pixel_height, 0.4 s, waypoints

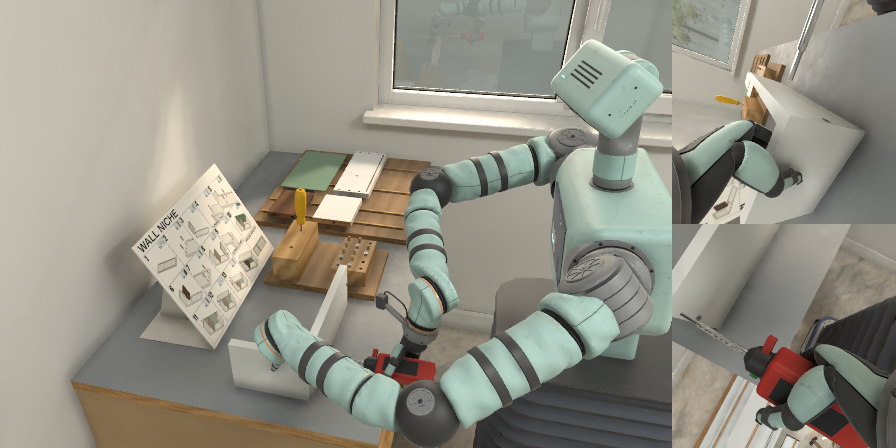R 82 805 726, -52 60 -60, 25 78 57, 19, tips 15 7 104, 18 42 99, 4 35 89. L -133 826 814, -37 92 11, -28 0 -96, 11, tips 13 -24 104, 21 -48 105, 6 -48 105. Base. Camera 912, -1 52 85, 100 2 0

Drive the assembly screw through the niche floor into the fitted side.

R387346207489509497485t500505501i498485490m499488486 L276361084500500500489t506460476i494520490m498521487 B500500500
